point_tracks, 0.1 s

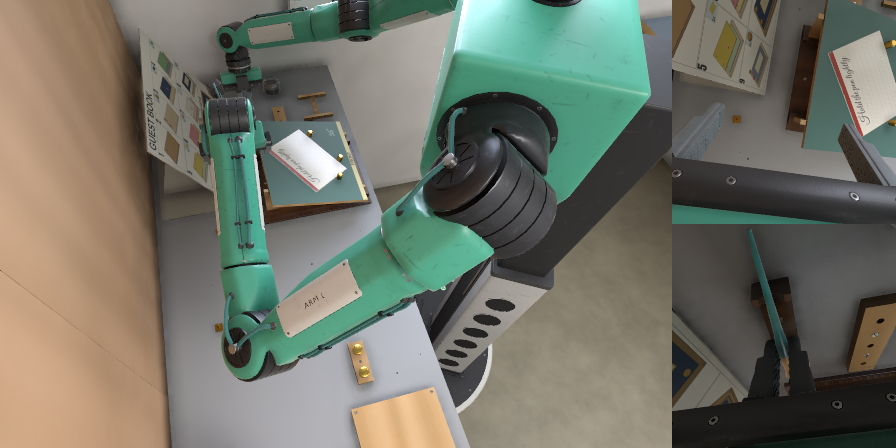R -261 -331 1357, 7 83 55, 97 -19 17, 9. L -209 -150 980, -14 13 98, 96 -20 17, 110. Base. Camera 1019, 4 -53 -85
0: (239.0, 69.5, 1.292)
1: (241.7, 111.5, 1.355)
2: (251.6, 110.0, 1.360)
10: (232.9, 135.1, 0.863)
11: (267.3, 147.3, 0.991)
12: (206.4, 158.3, 0.970)
base: (0.000, 0.000, 0.000)

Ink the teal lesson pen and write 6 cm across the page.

0: (237.8, 61.6, 1.267)
1: (242.1, 104.6, 1.331)
2: (249.0, 103.6, 1.334)
10: (233.1, 135.0, 0.863)
11: (267.5, 147.2, 0.991)
12: (206.5, 158.2, 0.970)
